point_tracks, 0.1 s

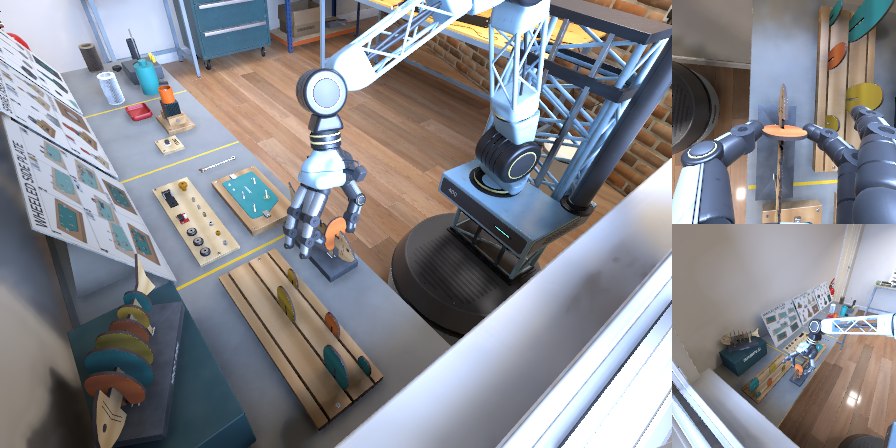R -3 12 787, 9 91 40, -79 31 -53, 52, tips 0 -39 176, 30 96 176, 0 36 178, -30 95 176. Camera 1439, 2 -71 -71
0: (328.1, 174.0, 0.740)
1: (346.6, 223.2, 0.806)
2: (319.9, 233.9, 0.768)
3: (0.000, -0.039, 0.176)
4: (0.030, 0.096, 0.176)
5: (0.000, 0.036, 0.178)
6: (-0.030, 0.095, 0.176)

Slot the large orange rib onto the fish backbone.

0: (328.1, 176.1, 0.743)
1: (343.9, 226.0, 0.806)
2: (322.7, 234.5, 0.776)
3: (0.000, -0.019, 0.171)
5: (0.000, 0.006, 0.169)
